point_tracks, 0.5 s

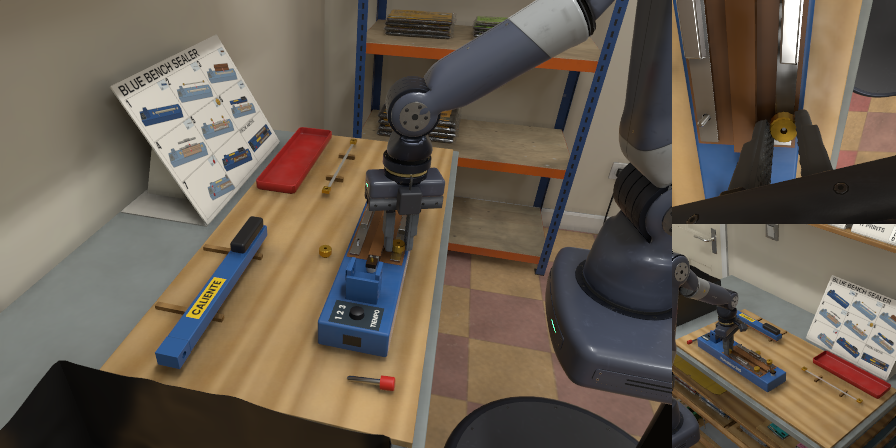R 100 28 812, -2 84 54, 99 -4 10, 22. Base. Camera 1408, 2 -84 -54
0: (404.4, 173.8, 0.747)
1: (384.6, 241.3, 0.810)
2: (410.2, 240.2, 0.814)
base: (0.000, 0.000, 0.000)

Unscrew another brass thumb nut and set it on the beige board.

0: (404.4, 173.4, 0.747)
1: (395.6, 245.9, 0.799)
2: (399.7, 235.0, 0.825)
